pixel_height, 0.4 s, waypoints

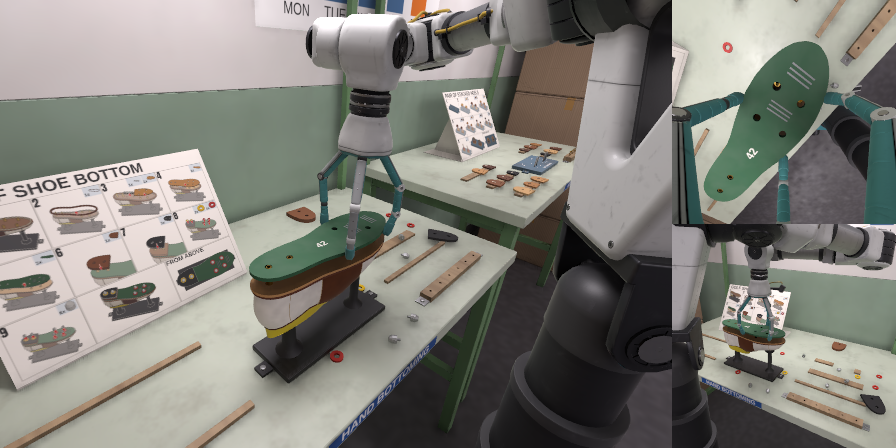R 47 288 532, -3 100 0, 79 2 -62, 116, tips 0 -66 199, 56 31 200, -55 31 200. Base. Camera 482, 2 45 89, 100 -5 0

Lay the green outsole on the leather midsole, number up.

R354235191499500499485t500509500i494493500m505493500 B500500500
